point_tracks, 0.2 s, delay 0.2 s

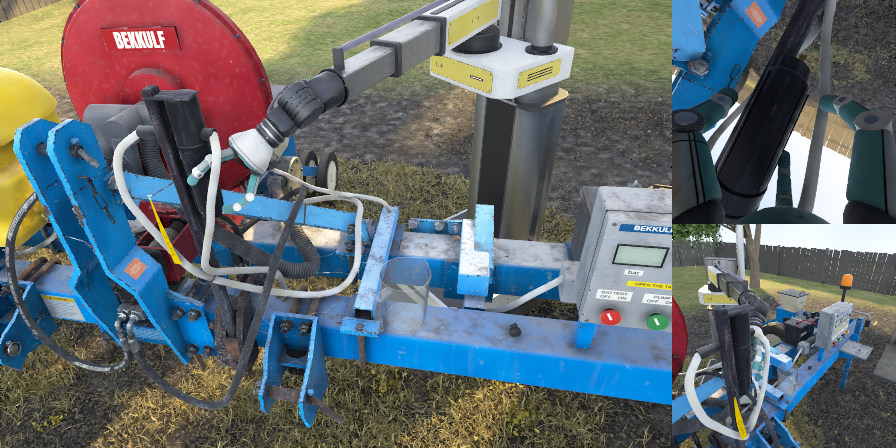R -253 -72 1014, -74 66 7, 38 51 -77, 102, tips 0 -65 147, 44 27 147, -52 30 146. Camera 925, -9 -81 -58
0: (253.4, 147.2, 1.005)
1: (204.7, 174.2, 1.061)
2: (215.9, 201.7, 0.967)
3: (0.000, -0.065, 0.147)
4: (0.044, 0.027, 0.147)
5: (-0.052, 0.030, 0.146)

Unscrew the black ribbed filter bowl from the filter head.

0: (244.9, 138.5, 1.040)
1: (194.4, 176.3, 1.055)
2: (228.3, 194.5, 0.982)
3: (0.000, -0.062, 0.147)
4: (0.049, 0.029, 0.146)
5: (-0.049, 0.029, 0.147)
